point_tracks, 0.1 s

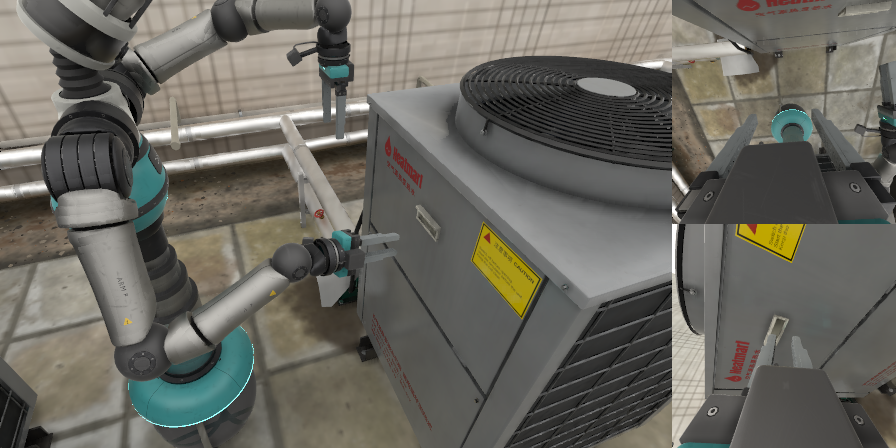R 114 43 796, 84 -11 53, -9 94 33, 23. L -6 -225 878, -1 78 63, 33 60 -73, 80. Camera 1422, 1 -78 -63
0: (342.1, 252.4, 0.732)
1: (391.8, 234.1, 0.789)
2: (389.0, 253.2, 0.803)
10: (332.3, 69.7, 0.802)
11: (339.6, 133.3, 0.841)
12: (325.5, 115.2, 0.914)

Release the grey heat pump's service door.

0: (352.1, 243.5, 0.792)
1: (401.9, 223.4, 0.829)
2: (399.1, 239.9, 0.852)
10: (332.4, 69.7, 0.802)
11: (339.7, 133.3, 0.841)
12: (325.5, 115.3, 0.915)
